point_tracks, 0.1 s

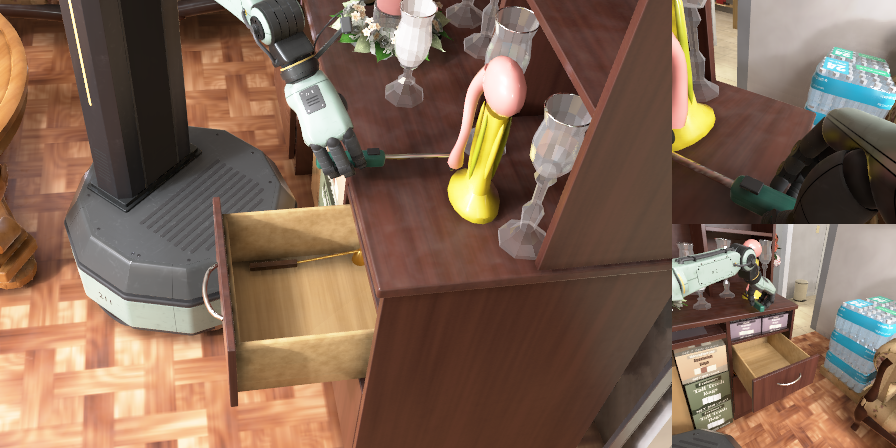R 30 -116 1407, 35 55 76, 21 74 -64, 18, tips 20 33 149, 27 71 151, 5 71 149, -17 68 146. Camera 1360, 7 -66 -75
0: (327.6, 108.9, 1.316)
1: (350.1, 147.4, 1.419)
2: (355.1, 162.9, 1.395)
3: (0.020, 0.033, 0.149)
4: (0.027, 0.071, 0.151)
5: (0.005, 0.071, 0.149)
6: (-0.017, 0.068, 0.146)

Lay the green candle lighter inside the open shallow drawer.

0: (301.3, 101.5, 1.299)
1: (326.8, 143.8, 1.398)
2: (329.7, 153.5, 1.383)
3: (0.021, 0.057, 0.142)
4: (0.026, 0.056, 0.145)
5: (0.005, 0.067, 0.148)
6: (-0.016, 0.064, 0.145)
